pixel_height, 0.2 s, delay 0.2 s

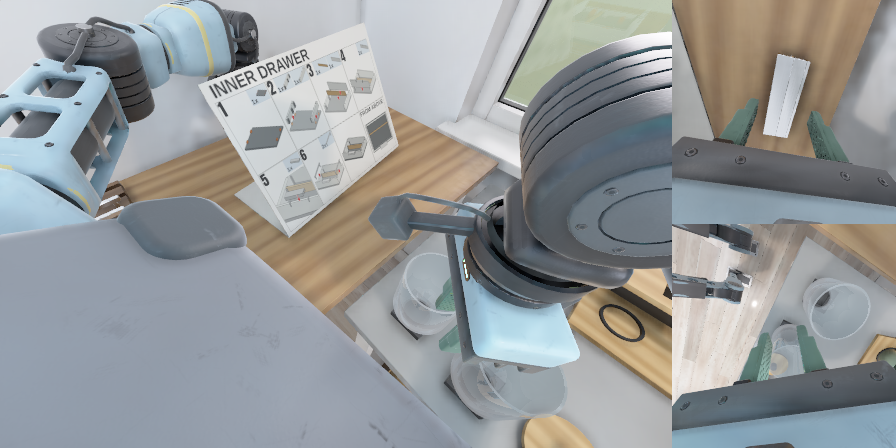R 118 274 88, 0 100 0, 15 0 99, 32. L -213 385 663, 0 100 0, -60 0 80, 62. Base. Head 41 52. Camera 443, 0 78 62, 100 0 0

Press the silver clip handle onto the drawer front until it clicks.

L260129034500499499500
